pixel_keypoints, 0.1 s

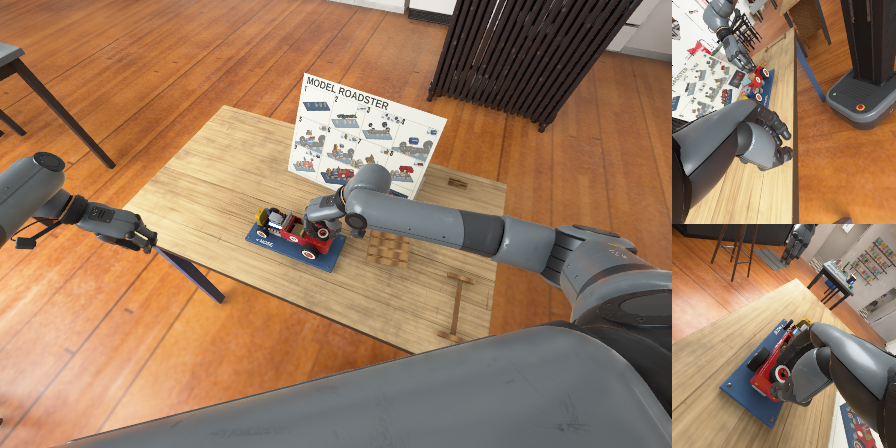R -35 23 742, 0 55 83, -97 -21 15, 28, tips 16 22 123, 25 66 125, 6 67 125, -13 41 57. L -486 56 711, 0 54 84, -100 4 -3, 11, tips 17 -41 123, 25 -68 125, 6 -68 125, -14 -43 56. Base. Head -13 58. Camera 734, 0 -53 -85

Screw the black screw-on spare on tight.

R483471500490519497481508504t502510498i499491497m500491497r500500500 L270492498298533498308532498t500500500i500501501r500500500 B500500500 E501500
